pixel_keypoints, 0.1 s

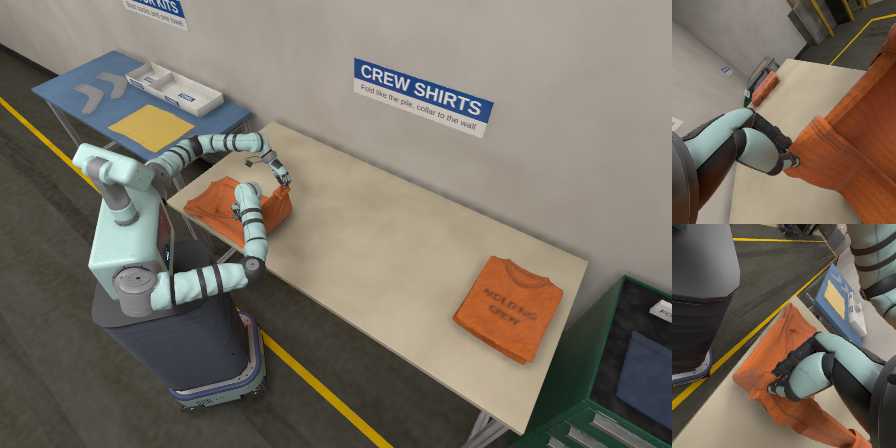R -354 -12 1481, 14 70 70, -74 -40 54, 3, tips 11 23 105, 18 39 104, 2 40 106. L -214 -162 1600, 15 68 71, -80 -34 49, 1, tips 12 -27 105, 18 -42 105, 3 -40 106. Base. Camera 1317, -3 -64 -77

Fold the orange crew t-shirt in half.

R389447499401484500400482496t506536484i497480488m502488493 L433395499440429497442431500t504466483i497521489m502511493 B500500500
